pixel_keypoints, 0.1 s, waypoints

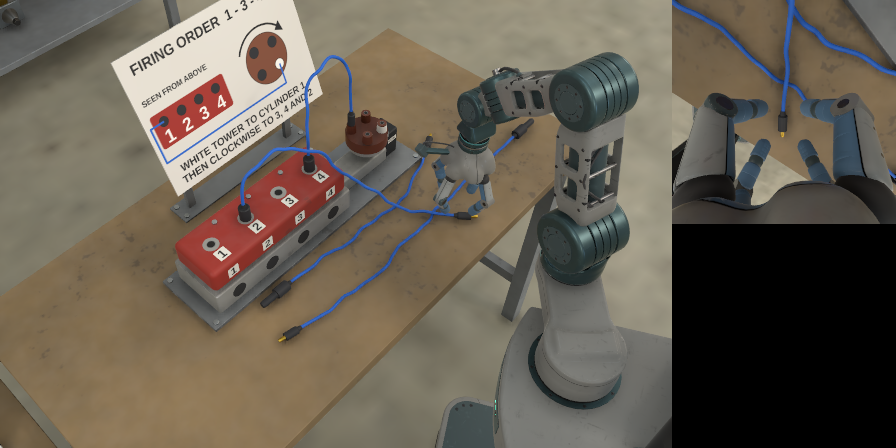R 262 -57 1505, -3 62 78, 74 -51 44, 62, tips 0 -40 157, 41 0 158, 0 41 157, -40 0 158. Base. Camera 1214, -2 -62 -78

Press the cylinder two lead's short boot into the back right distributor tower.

R631400500608473500633444500t500499500i500500500m500500500r500500500 B500500500
